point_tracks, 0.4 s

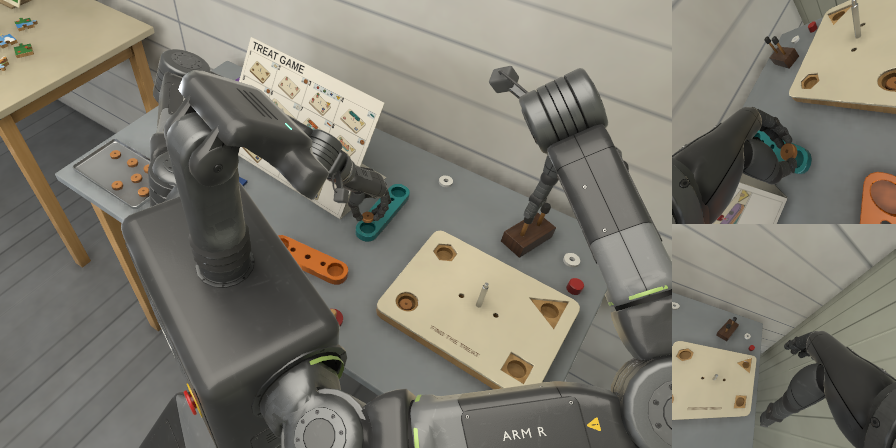R 317 -42 766, -1 65 76, 85 -39 35, 96, tips 15 -12 123, 21 106 124, 4 106 125, -13 107 122, -28 104 102. L 72 -21 1232, -1 65 76, -97 17 -16, 22, tips 15 -28 124, 23 -65 125, 6 -66 125, -10 -41 61, -21 -40 55. Base. Camera 1010, 1 -65 -76
0: (592.5, 125.7, 0.675)
1: (531.0, 208.8, 0.746)
2: (589.6, 177.8, 0.786)
3: (0.015, -0.012, 0.123)
4: (0.021, 0.106, 0.124)
5: (0.004, 0.106, 0.125)
6: (-0.013, 0.107, 0.122)
7: (-0.028, 0.104, 0.102)
10: (369.9, 175.4, 1.141)
11: (357.8, 215.1, 1.229)
12: (375.7, 212.0, 1.235)
13: (0.015, -0.028, 0.124)
14: (0.023, -0.065, 0.125)
15: (0.006, -0.066, 0.125)
16: (-0.010, -0.041, 0.061)
17: (-0.021, -0.040, 0.055)
base: (0.000, 0.000, 0.000)

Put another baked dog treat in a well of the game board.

0: (593.0, 125.9, 0.675)
1: (531.4, 208.9, 0.746)
2: (589.9, 177.9, 0.786)
10: (421.4, 187.9, 1.120)
11: (408.5, 226.5, 1.209)
12: (420.6, 225.3, 1.212)
13: (0.016, -0.033, 0.123)
14: (0.024, -0.064, 0.125)
15: (0.006, -0.064, 0.125)
16: (-0.011, -0.041, 0.061)
17: (-0.021, -0.040, 0.056)
